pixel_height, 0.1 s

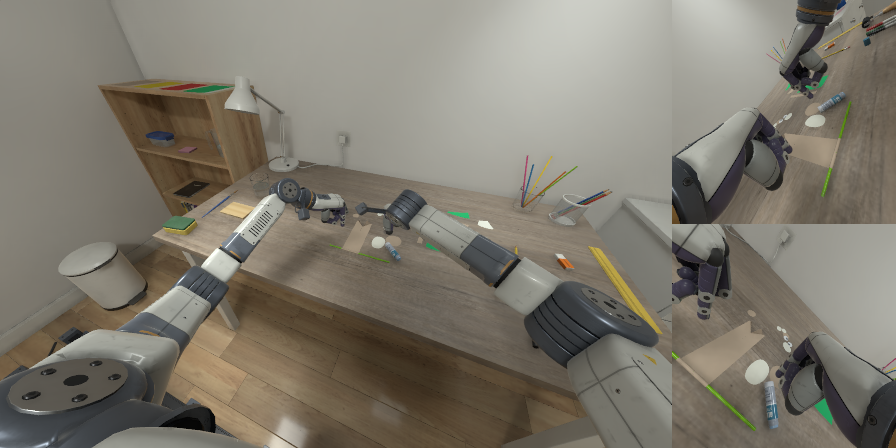R 164 473 548, 2 99 14, 14 -14 98, 0, tips 21 44 81, 18 48 125, 6 44 74, -10 40 67, -22 39 60. L 18 470 585, 33 94 10, -87 35 -34, 0, tips 21 -45 81, 17 -48 125, 6 -43 74, -10 -41 66, -22 -38 59. Base. Camera 550, 0 63 78, 100 0 0

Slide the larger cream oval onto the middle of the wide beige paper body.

R382233050503497500500t501501500i500500500m500500500r500500500l500500500 L346227050504511495500t500500500i500500500m500500501r500500500l500500501 B500500500
